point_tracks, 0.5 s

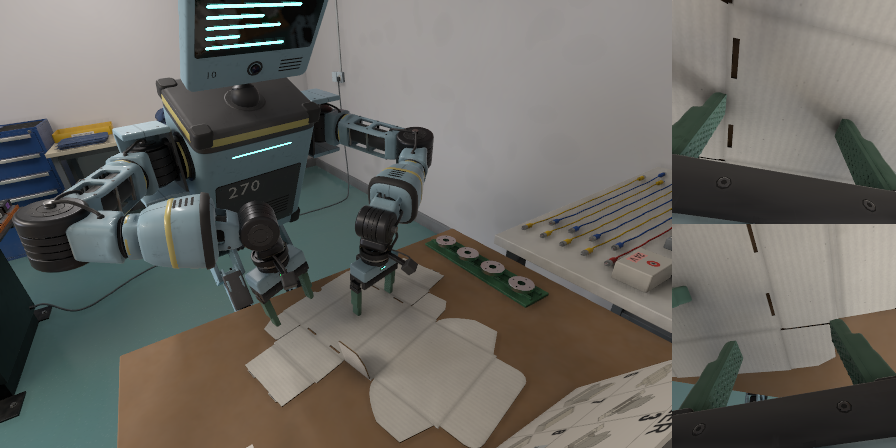R -91 171 744, 22 81 55, -71 52 -48, 80. L 90 178 855, 3 85 52, -74 37 -56, 99. Base. Camera 575, -9 -88 -46
0: (272.9, 261.8, 0.678)
1: (309.0, 290.1, 0.767)
2: (272.3, 320.2, 0.720)
10: (373.9, 257.1, 0.792)
11: (354.7, 309.6, 0.821)
12: (388.7, 285.7, 0.888)
base: (0.000, 0.000, 0.000)

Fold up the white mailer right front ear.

0: (263.4, 275.8, 0.742)
1: (294.4, 304.7, 0.829)
2: (258.4, 330.4, 0.776)
10: (374.5, 263.4, 0.800)
11: (355.2, 314.9, 0.830)
12: (389.1, 290.2, 0.897)
base: (0.000, 0.000, 0.001)
